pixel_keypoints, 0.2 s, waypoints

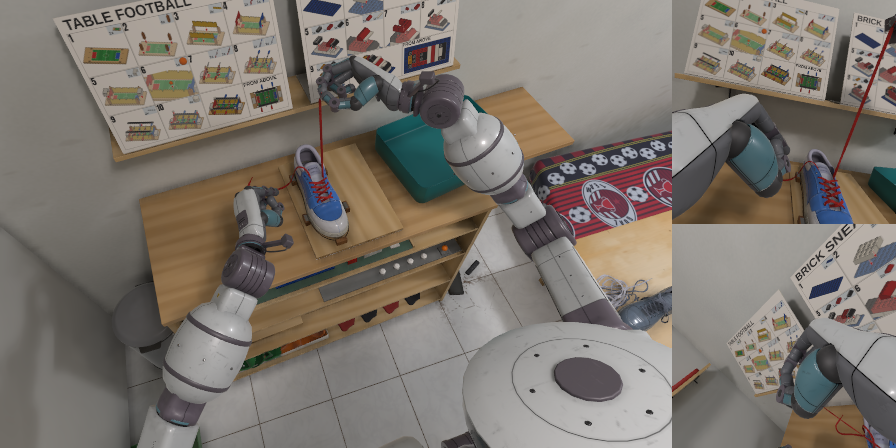R -33 -267 880, -92 40 1, -37 -86 35, 0, tips 24 50 134, 28 65 137, 8 56 79. L -149 -64 1037, 38 -28 88, 62 78 -2, 0, tips 29 -55 111, 24 -71 157, 9 -54 93. Base. Camera 1826, 0 -54 -84

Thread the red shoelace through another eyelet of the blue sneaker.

R536274498486316499482301501t501510495i502489494m500500500 L411478500451483500426436500t493567542i498441496m500500500 B501500500
